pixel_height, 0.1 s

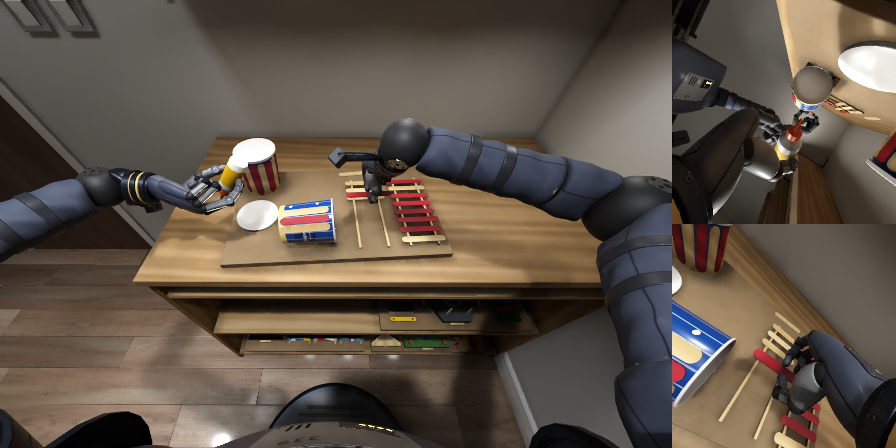R 81 411 434, 2 100 -3, -12 4 99, 4, tips 18 33 106, 19 60 108, 7 43 67, -10 40 59, -21 40 54. L -216 328 399, 77 -15 62, -63 -38 68, 29, tips 15 -23 125, 24 -67 125, 6 -69 126, -10 -43 55, -22 -42 50. Base. Head 1 50. Camera 521, 0 77 64, 100 0 0

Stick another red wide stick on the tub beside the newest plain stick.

R359189144491501497496t500504497i500495497m500500497r500501498l500501498 L230177193500500500485t500490498i499505499m500505499r500500500l500500500 E499500
